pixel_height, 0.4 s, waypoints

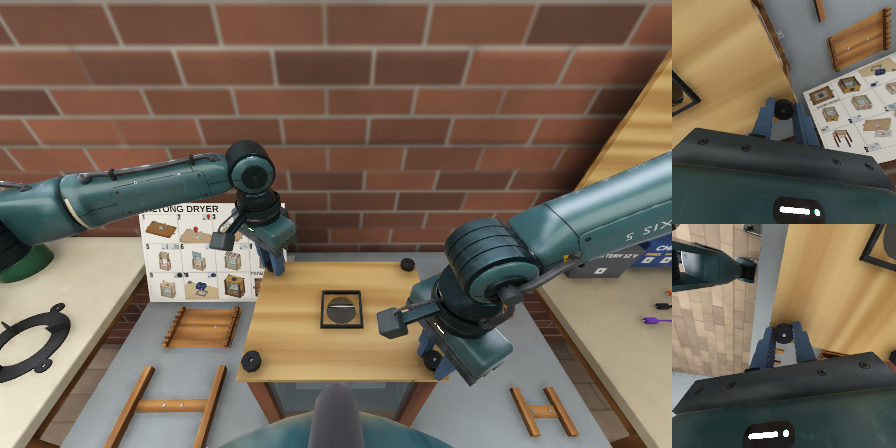R 139 391 166, 0 100 0, -45 0 89, 24. L -122 391 345, 0 100 0, -78 0 63, 25. Base. Head 0 40. Camera 710, 0 64 77, 100 0 0

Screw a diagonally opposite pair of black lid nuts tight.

R433359319500419500510 L272263319500419500515 B500500500 E500500
